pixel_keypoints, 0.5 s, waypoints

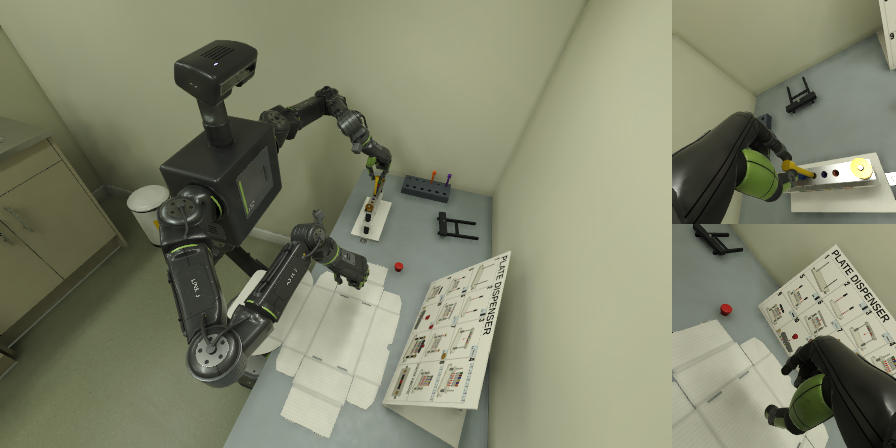R 41 155 859, -1 69 72, 100 0 2, 28, tips 15 17 124, 15 76 125, 6 43 74, -10 40 66, -21 39 59. L 147 -166 1103, 0 70 72, -100 0 0, 4, tips 15 -32 124, 16 -57 126, 7 -45 63, -11 -42 56, -22 -42 51. Base. Camera 897, 1 -70 -72

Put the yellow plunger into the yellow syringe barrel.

R516542500506583500520583500t500499500i500501500m500500500r500500500l500500499 L544387505538430504542430504t502489497i501509497r500500500l500500500 B500500500
